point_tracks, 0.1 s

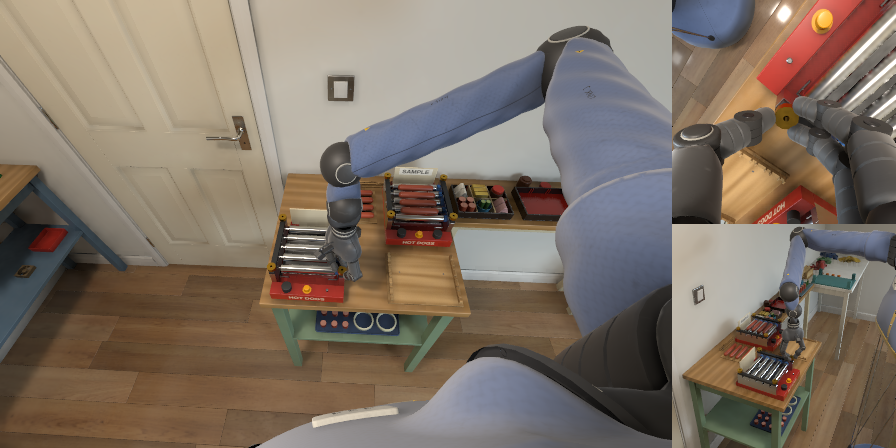R 20 127 865, 1 63 78, -56 -64 53, 14, tips 0 -20 176, 15 18 177, -15 15 178. Base. Head -19 51. Camera 872, 0 -63 -78
0: (342.6, 243.3, 0.772)
1: (345.6, 272.3, 0.856)
2: (338.7, 263.7, 0.874)
3: (0.000, -0.020, 0.176)
4: (0.015, 0.018, 0.177)
5: (-0.015, 0.015, 0.178)
base: (0.000, 0.000, 0.000)
head: (-0.333, 0.887)

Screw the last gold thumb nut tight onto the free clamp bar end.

0: (343.2, 242.6, 0.773)
1: (348.0, 270.0, 0.861)
2: (337.4, 264.5, 0.872)
4: (0.015, 0.019, 0.177)
5: (-0.015, 0.016, 0.177)
base: (0.000, 0.000, 0.001)
